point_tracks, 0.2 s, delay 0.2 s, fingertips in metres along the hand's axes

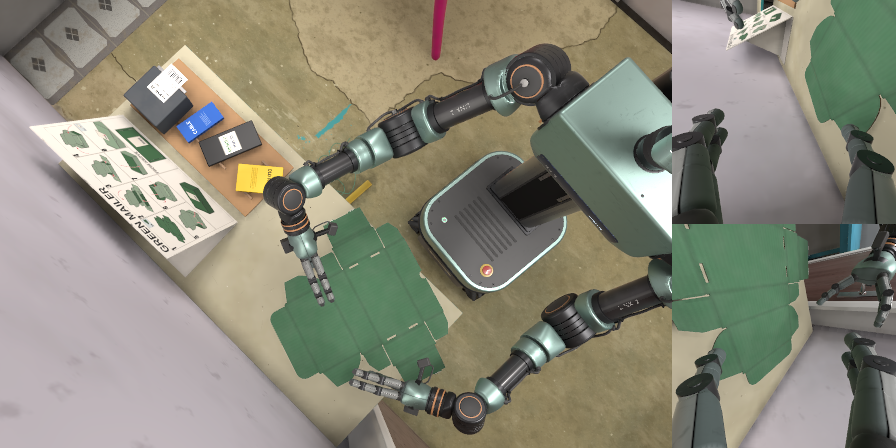R -41 128 1329, 29 80 52, 23 47 -85, 126, tips 0 -75 146, 12 74 147, -12 74 147. L 67 342 1291, -91 -24 33, 28 20 94, 126, tips 0 74 146, 12 -73 146, -12 -72 147. Base. Camera 2337, 0 -13 -99
0: (300.7, 237.3, 1.266)
1: (311.0, 261.7, 1.391)
2: (324.2, 296.7, 1.266)
3 thumb: (0.000, -0.075, 0.146)
4 index: (0.012, 0.074, 0.147)
5 middle: (-0.012, 0.074, 0.147)
10: (416.2, 394.0, 1.251)
11: (372.1, 374.2, 1.359)
12: (356.7, 377.4, 1.222)
13 thumb: (0.000, 0.074, 0.146)
14 index: (0.012, -0.073, 0.146)
15 middle: (-0.012, -0.072, 0.147)
base: (0.000, 0.000, 0.000)

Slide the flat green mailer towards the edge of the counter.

0: (301.5, 238.8, 1.303)
1: (311.5, 262.5, 1.428)
2: (324.4, 296.5, 1.304)
10: (413.5, 391.0, 1.289)
11: (370.8, 372.0, 1.397)
12: (355.7, 374.8, 1.260)
13 thumb: (0.000, 0.074, 0.145)
15 middle: (-0.012, -0.073, 0.147)
